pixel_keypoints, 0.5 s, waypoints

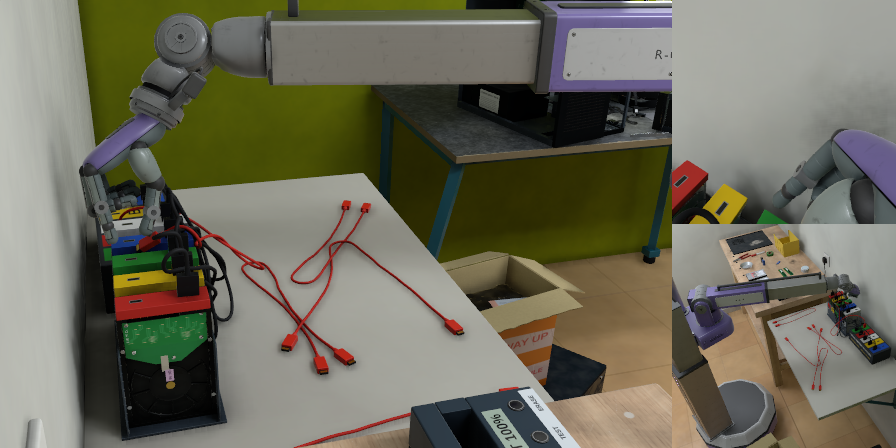R -245 6 911, 17 98 12, -92 20 -33, 10, tips 13 28 121, 19 68 123, 6 37 85, -8 29 76, -18 32 67. Base. Camera 604, 2 -90 -43

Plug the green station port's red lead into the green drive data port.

R283349465310489508294501499t501500501i496499500m500500501r499502502l500501504 B500500500
